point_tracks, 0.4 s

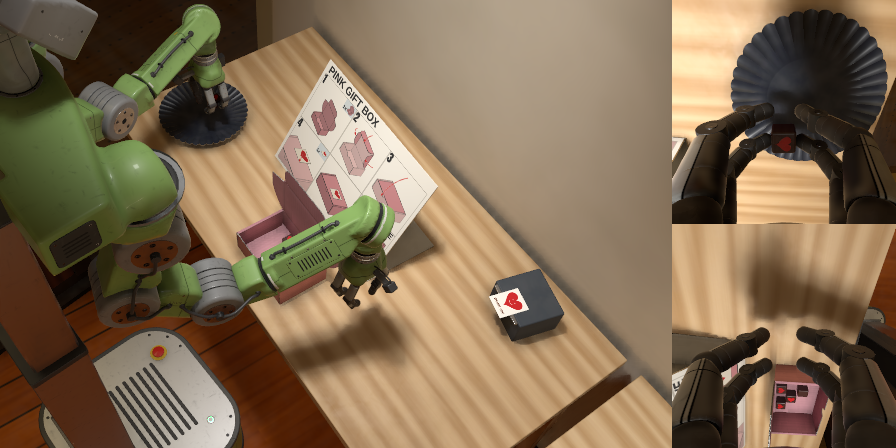R 46 135 1601, -5 55 83, -76 52 -40, 26, tips 18 -21 147, 18 21 147, -18 21 147, -18 -21 147. L -315 -306 1946, -6 55 83, -59 -69 42, 20, tips 18 18 146, 18 -18 146, -18 -20 147, -18 20 147. Base. Camera 1547, 5 -56 -83
0: (362.3, 258.6, 1.501)
1: (365.7, 282.6, 1.610)
2: (349.1, 295.0, 1.592)
3: (0.018, -0.021, 0.147)
4: (0.018, 0.021, 0.147)
5: (-0.018, 0.021, 0.147)
6: (-0.018, -0.021, 0.147)
10: (205.0, 65.7, 1.846)
11: (204.7, 95.3, 1.955)
12: (213.1, 105.3, 1.938)
13: (0.018, 0.018, 0.146)
14: (0.018, -0.018, 0.146)
15: (-0.018, -0.020, 0.147)
16: (-0.018, 0.020, 0.147)
base: (0.000, 0.000, 0.000)

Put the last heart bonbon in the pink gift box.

0: (362.5, 258.9, 1.501)
1: (365.9, 282.8, 1.610)
2: (349.3, 295.2, 1.592)
10: (220.9, 99.2, 1.785)
11: (219.0, 128.5, 1.892)
12: (227.6, 139.2, 1.875)
13: (0.018, 0.018, 0.147)
15: (-0.018, -0.015, 0.146)
16: (-0.018, 0.015, 0.146)
